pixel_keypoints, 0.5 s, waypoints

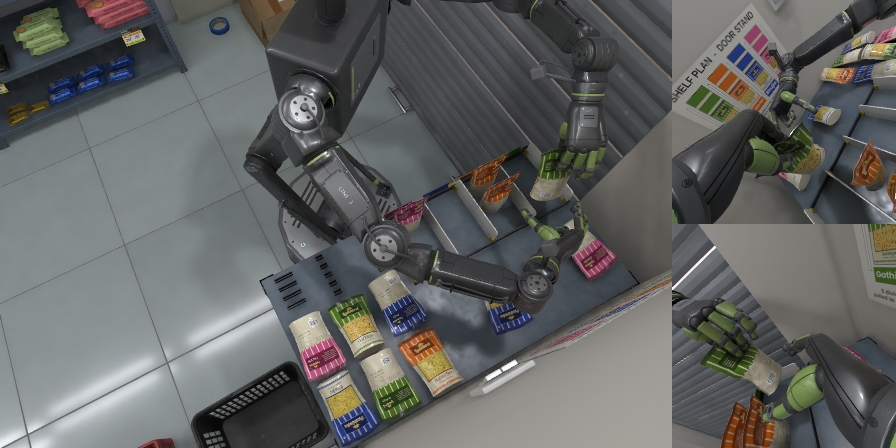R 472 -28 1033, -5 -73 68, 100 -9 -2, 96, tips 15 -9 124, 24 103 125, 7 102 126, -10 41 66, -21 39 59. L 489 -133 1017, 6 55 83, 8 -84 54, 1, tips 18 -37 125, 21 -54 126, 4 -52 124, -13 -86 122, -27 -88 109. Base. Camera 1170, -4 -39 -92

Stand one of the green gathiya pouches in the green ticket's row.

R753509471695492501742474507t501500500i500500500m500500500r500500500l500500500 L737299545715349546717357552t500496499i500502499m500500499r500500500l500500500 B500500500
